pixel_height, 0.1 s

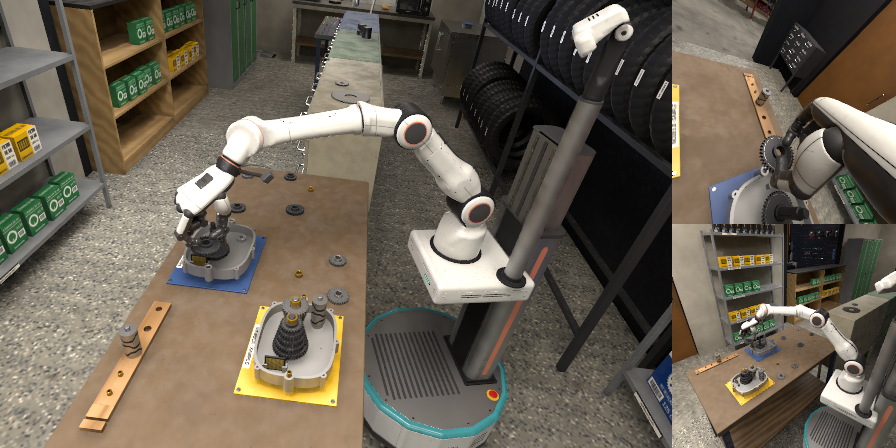R -268 677 845, -4 100 -3, -76 -5 -65, 10, tips 24 43 155, 25 86 157, 9 64 89, -14 61 80, -31 59 72. Base. Camera 839, 6 57 82, 100 -10 0

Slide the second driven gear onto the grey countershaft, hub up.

R206225178501498499490t502517492i503484491m500500500r500500500l501500501 B500500500
